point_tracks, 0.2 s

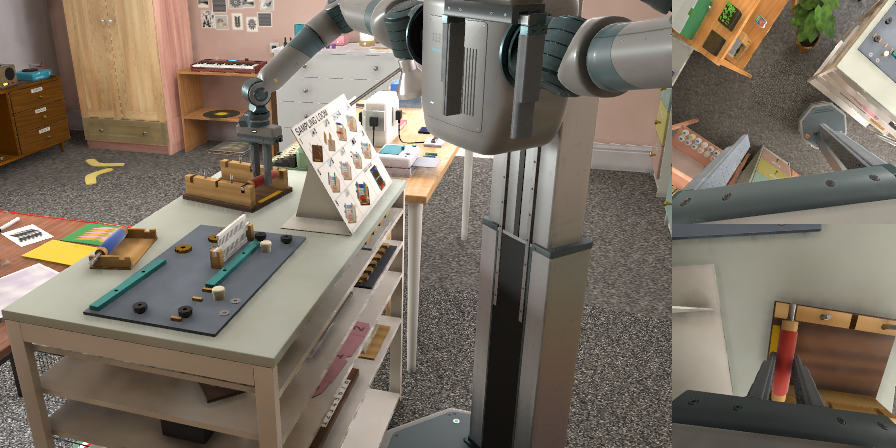R -216 -130 1992, 2 93 38, -87 -17 47, 29. L 187 -136 852, 2 92 38, -45 -33 83, 128. Base. Camera 698, -2 -92 -38
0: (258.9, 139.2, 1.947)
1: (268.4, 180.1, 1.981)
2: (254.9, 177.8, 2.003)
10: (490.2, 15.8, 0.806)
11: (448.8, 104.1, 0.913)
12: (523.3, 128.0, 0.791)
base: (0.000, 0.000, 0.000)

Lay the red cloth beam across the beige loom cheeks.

0: (259.1, 141.3, 1.949)
1: (264.5, 181.4, 1.989)
2: (258.9, 180.5, 1.999)
10: (490.4, 15.8, 0.806)
11: (449.0, 104.1, 0.913)
12: (523.6, 128.0, 0.790)
